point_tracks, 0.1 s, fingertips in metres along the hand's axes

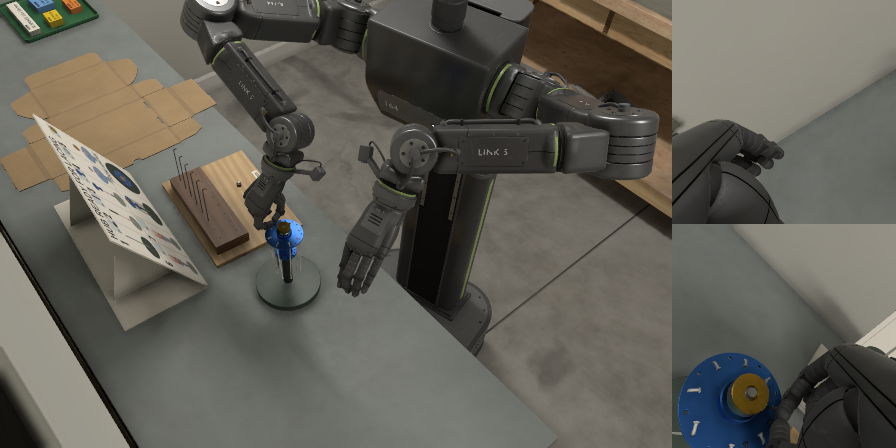R -127 -2 1290, 11 57 81, -75 59 -30, 0, tips 14 32 91, 16 44 92, 5 38 53, -8 35 48, -18 34 44. L 42 61 1012, 0 65 76, 60 -61 52, 81, tips 13 10 103, 18 -89 104, 3 -90 105, -11 -90 102, -24 -88 86. Base. Camera 1155, 0 -65 -76
0: (258.4, 184.8, 1.192)
1: (275.0, 219.2, 1.293)
2: (267.2, 225.1, 1.287)
3 thumb: (0.014, 0.032, 0.091)
4 index: (0.016, 0.044, 0.092)
5 middle: (0.005, 0.038, 0.053)
6 ring: (-0.008, 0.035, 0.048)
7 little: (-0.018, 0.034, 0.044)
10: (364.6, 211.1, 0.921)
11: (380.0, 242.2, 1.038)
12: (342.4, 283.4, 0.986)
13 thumb: (0.013, 0.010, 0.103)
14 index: (0.018, -0.089, 0.104)
15 middle: (0.003, -0.090, 0.105)
16 ring: (-0.011, -0.090, 0.102)
17 little: (-0.024, -0.088, 0.086)
base: (0.000, 0.000, 0.000)

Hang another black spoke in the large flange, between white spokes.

0: (255.8, 177.2, 1.182)
1: (273.1, 211.8, 1.283)
2: (263.2, 219.6, 1.275)
3 thumb: (0.014, 0.026, 0.091)
4 index: (0.015, 0.052, 0.092)
5 middle: (0.005, 0.036, 0.058)
6 ring: (-0.008, 0.034, 0.051)
7 little: (-0.017, 0.033, 0.046)
10: (364.6, 211.5, 0.921)
11: (380.1, 242.5, 1.038)
12: (342.5, 283.8, 0.986)
